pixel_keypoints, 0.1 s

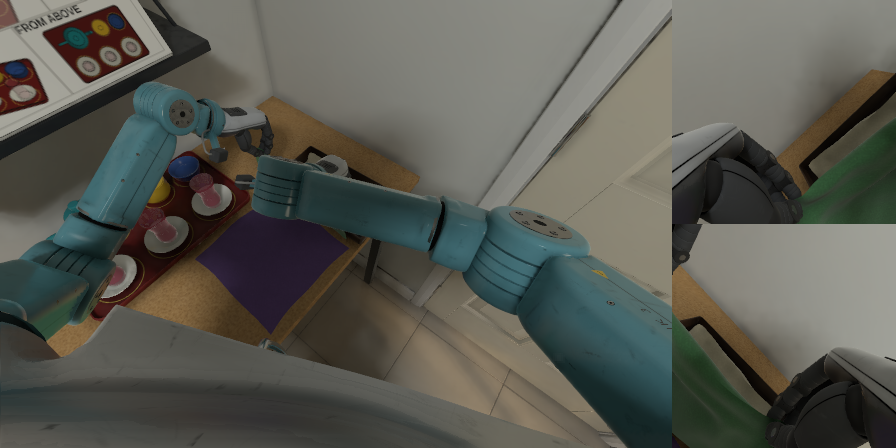R -10 -53 578, 7 42 90, 53 -79 32, 0, tips 16 44 122, 21 56 124, 4 55 123. L -163 -160 644, 8 43 90, -61 74 -29, 0, tips 15 -42 122, 21 -55 125, 4 -54 124. Base. Head 15 58. Camera 608, 0 -53 -85

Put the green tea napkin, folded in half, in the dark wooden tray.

R486403496491465497497454497t501506498i499493497m500500500 L404327497422395497428386497t501492497i499508497m500503498 B508497499
